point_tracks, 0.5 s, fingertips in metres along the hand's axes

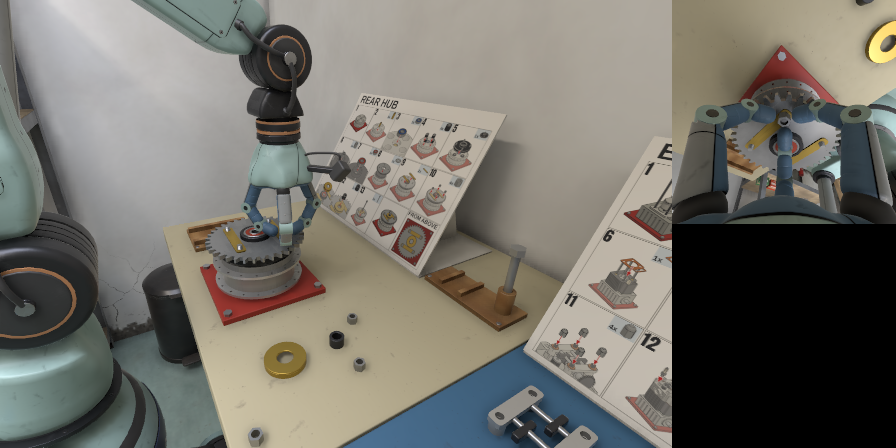R -80 20 553, -1 91 42, -75 27 -61, 21, tips 0 -19 133, 16 9 133, -15 10 132. Base. Camera 345, 1 -91 -42
0: (279.2, 160.1, 0.502)
1: (294.0, 232.1, 0.565)
2: (272.0, 239.8, 0.540)
3 thumb: (0.000, -0.019, 0.133)
4 index: (0.016, 0.009, 0.133)
5 middle: (-0.015, 0.010, 0.132)
base: (0.000, 0.000, 0.000)

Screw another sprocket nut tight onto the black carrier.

0: (282.6, 145.1, 0.487)
1: (295.9, 219.4, 0.555)
2: (276.4, 229.7, 0.521)
3 thumb: (0.000, -0.021, 0.133)
4 index: (0.018, 0.010, 0.133)
5 middle: (-0.018, 0.010, 0.133)
